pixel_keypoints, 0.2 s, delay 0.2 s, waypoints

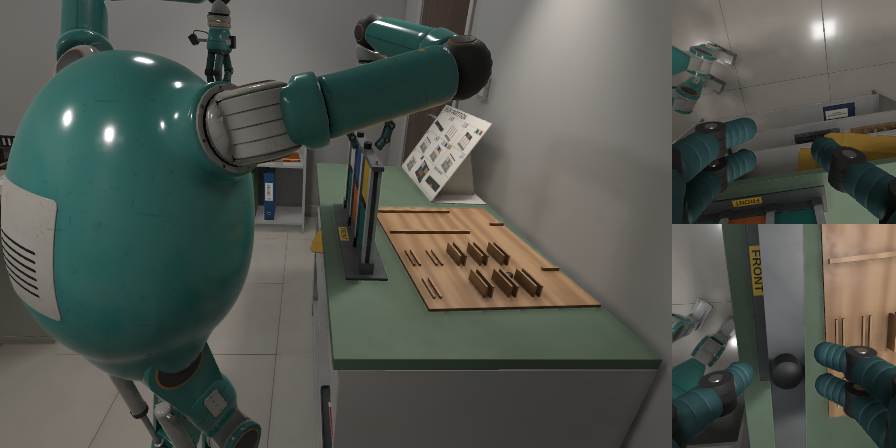R 74 -193 960, -1 91 41, 100 -2 7, 39, tips 0 -29 145, 12 28 146, -12 28 146. L -312 -372 1112, -7 91 40, 15 -39 91, 35, tips 0 27 145, 12 -26 147, -12 -26 147. Base. Camera 482, 6 -91 -40

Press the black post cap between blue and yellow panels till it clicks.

R534301503517379502544380504t500499500i500501500m500500500 L384224500391295503381297496t500500500i500499500m500500500 B500500500
